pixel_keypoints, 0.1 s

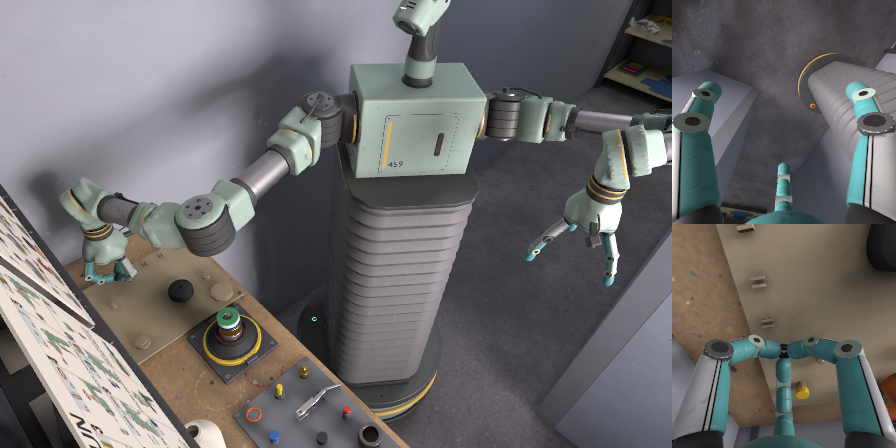R -514 125 1130, -5 72 69, 12 69 -71, 10, tips 0 -13 133, 11 7 133, -13 7 133. L 456 55 939, -5 72 70, -99 5 -13, 142, tips 0 82 147, 71 -41 147, -71 -41 147. Base. Camera 929, 5 -72 -69

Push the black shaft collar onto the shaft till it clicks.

R286529465301578465299588471t500510493i487492490m514493490 L758473500693544500768538500 B500500500
